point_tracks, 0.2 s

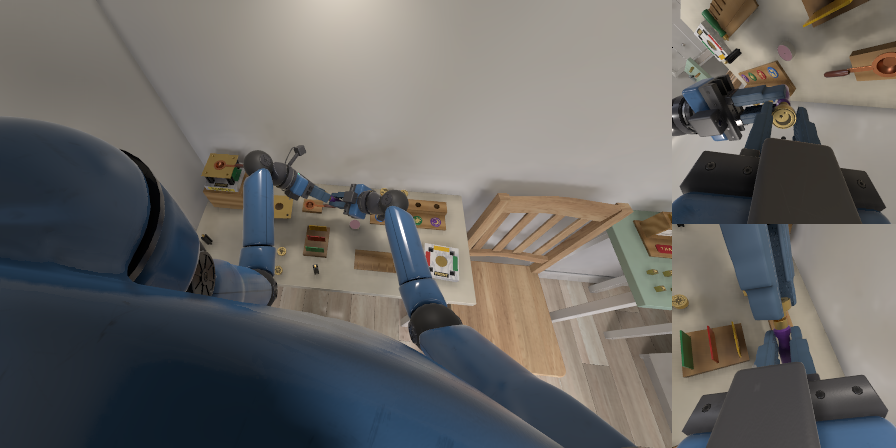R -2 -77 871, -69 -11 71, 27 -96 12, 19. L -41 -91 845, 72 28 64, -50 -44 75, 29. Base. Camera 1644, 0 -47 -88
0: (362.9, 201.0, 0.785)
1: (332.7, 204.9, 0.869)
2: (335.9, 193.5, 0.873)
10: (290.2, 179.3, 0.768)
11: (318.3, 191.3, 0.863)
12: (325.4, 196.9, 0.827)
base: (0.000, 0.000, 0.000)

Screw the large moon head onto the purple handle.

0: (362.6, 200.9, 0.785)
1: (333.2, 202.0, 0.869)
2: (334.9, 196.1, 0.872)
10: (290.6, 179.7, 0.769)
11: (320.7, 189.1, 0.859)
12: (323.4, 199.4, 0.833)
